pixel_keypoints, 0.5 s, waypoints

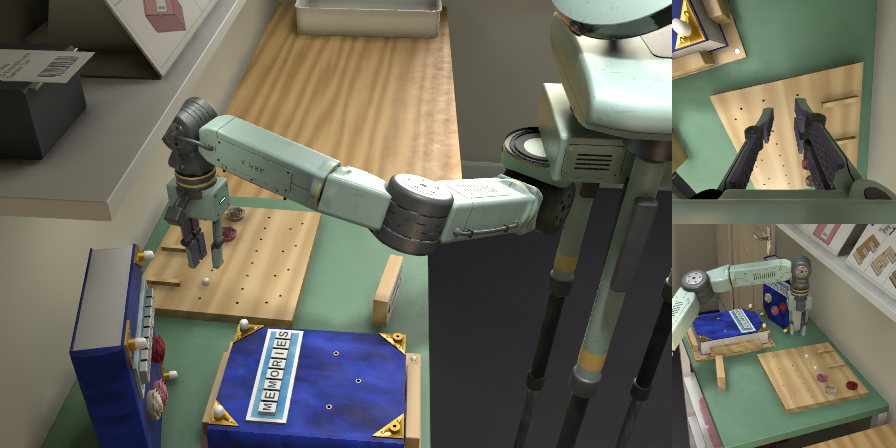R -219 53 1205, 1 82 57, -94 -20 29, 26. Base. Camera 867, -1 -81 -58

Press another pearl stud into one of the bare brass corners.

R360475560379562557356553558 B500500500
